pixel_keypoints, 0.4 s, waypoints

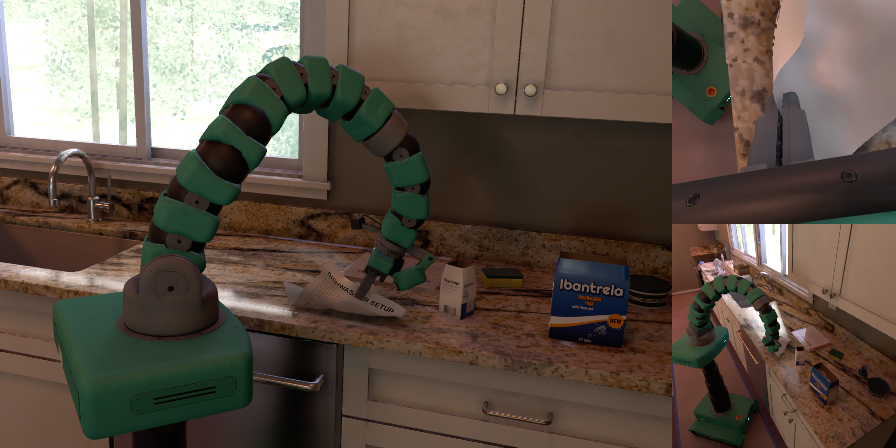R 54 149 1583, -45 79 41, 20 -36 91, 2. Camera 619, 3 -97 -26

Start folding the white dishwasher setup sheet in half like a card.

R538511497521586496523582492
